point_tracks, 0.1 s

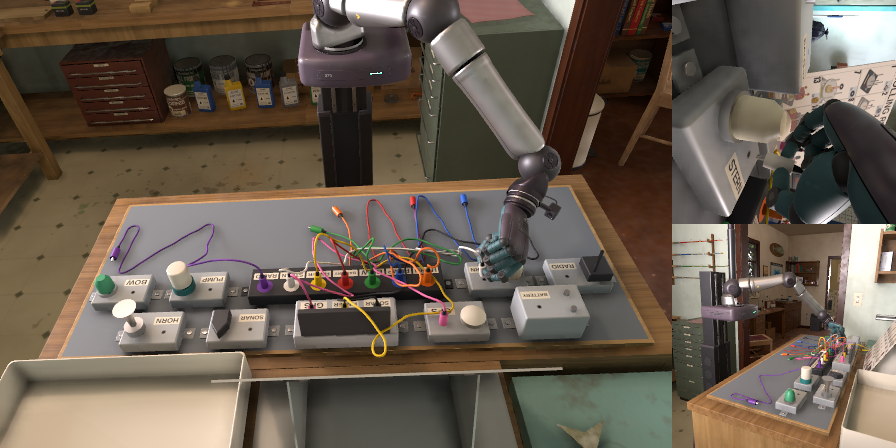R 274 90 962, -71 61 36, 16 64 -76, 2, tips 18 33 107, 18 57 108, 7 45 63, -10 43 56, -22 42 51. Base. Camera 1708, -6 -73 -68
0: (530.7, 232.6, 0.919)
1: (475.5, 265.9, 0.970)
2: (479.9, 274.2, 0.954)
3: (0.018, 0.033, 0.107)
4: (0.018, 0.057, 0.108)
5: (0.007, 0.045, 0.063)
6: (-0.010, 0.043, 0.056)
7: (-0.022, 0.042, 0.051)
base: (0.000, 0.000, 0.000)

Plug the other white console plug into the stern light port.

0: (529.9, 234.4, 0.921)
1: (475.2, 268.2, 0.972)
2: (479.1, 275.5, 0.957)
3: (0.020, 0.052, 0.096)
4: (0.022, 0.039, 0.097)
